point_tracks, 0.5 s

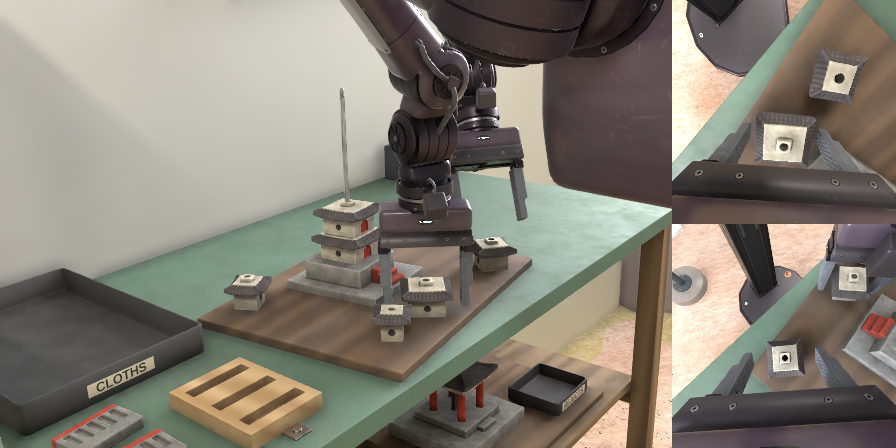R 220 -14 1105, 12 97 -20, -99 10 -11, 80. L 115 91 986, 5 95 31, -100 3 7, 86. Base. Camera 1249, -5 -95 -31
0: (476.6, 133.5, 1.130)
1: (523.3, 210.0, 1.111)
2: (455.4, 216.6, 1.100)
10: (423.5, 204.1, 0.949)
11: (383.8, 295.6, 0.990)
12: (467.2, 293.2, 0.982)
base: (0.000, 0.000, 0.000)

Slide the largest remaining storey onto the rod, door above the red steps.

0: (476.6, 133.6, 1.130)
1: (523.3, 210.1, 1.111)
2: (455.4, 216.7, 1.100)
10: (423.5, 203.9, 0.949)
11: (392.3, 295.1, 0.989)
12: (458.2, 293.3, 0.983)
